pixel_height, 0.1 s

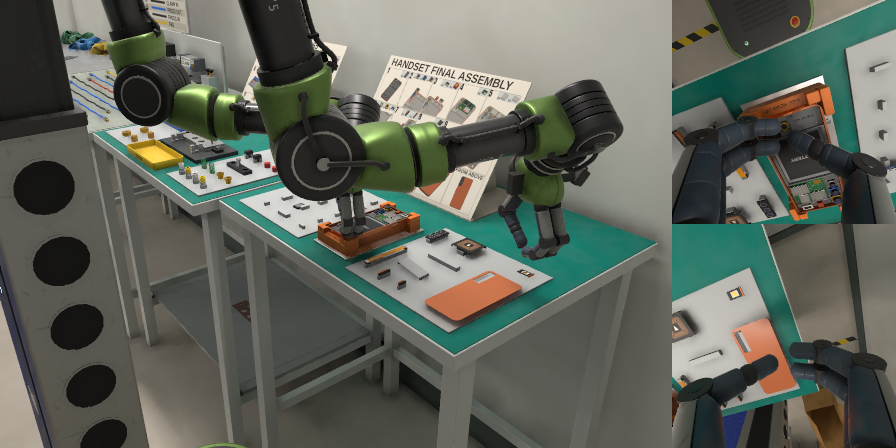R 283 434 811, 0 100 0, 37 0 -93, 10, tips 0 -14 129, 12 13 131, -12 13 131. L 14 495 1017, 0 100 0, -20 0 98, 6, tips 0 12 130, 12 -11 131, -12 -11 130. Base. Camera 527, -1 43 90, 100 2 0

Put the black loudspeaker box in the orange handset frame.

R526250093500500500499t500500500i500499500m500499500 L355219040500500500501t500500500i500500500m500500500 B500500500
